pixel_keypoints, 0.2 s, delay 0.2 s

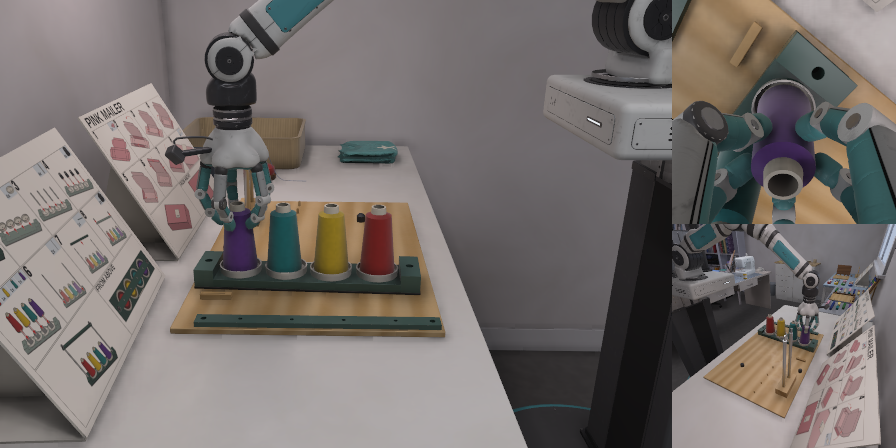R -160 -12 1025, 0 94 35, 32 -33 89, 38, tips 0 -28 147, 26 -8 146, 16 22 147, -16 22 147, -26 -9 146. Base. Camera 471, 1 -94 -35

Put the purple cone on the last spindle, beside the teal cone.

R398380500393497498411478502t500499500i501500500m500501500r500501500l499500500 B500500500
